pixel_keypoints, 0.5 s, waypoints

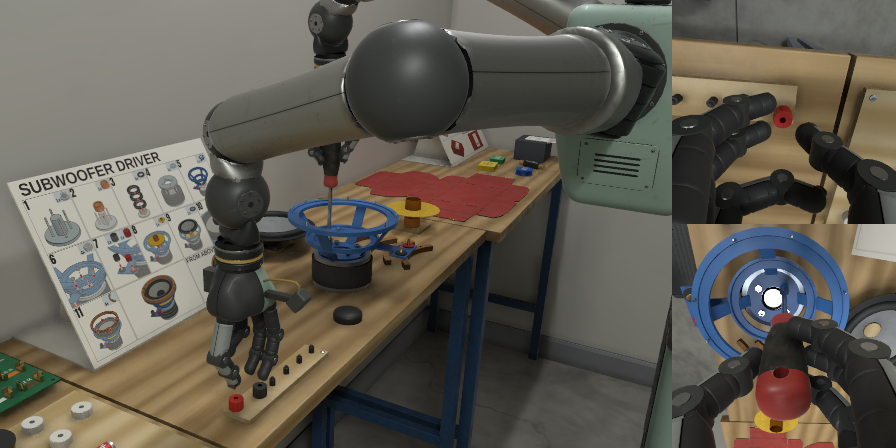R -8 -132 1212, 1 92 40, -92 -15 36, 26, tips 0 -23 145, 23 11 148, 0 21 146, -23 10 148. L -123 189 855, -2 95 31, -48 26 -84, 18, tips 0 18 145, 23 -15 147, 0 -17 146, -23 20 108. Base. Camera 1380, 3 -95 -32

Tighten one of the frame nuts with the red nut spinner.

R499292498504388509487388490t500512496i500500500m500481493r500500500 L404588500398723502413705498t500500500i500500500m500500500r500500500 B500500500
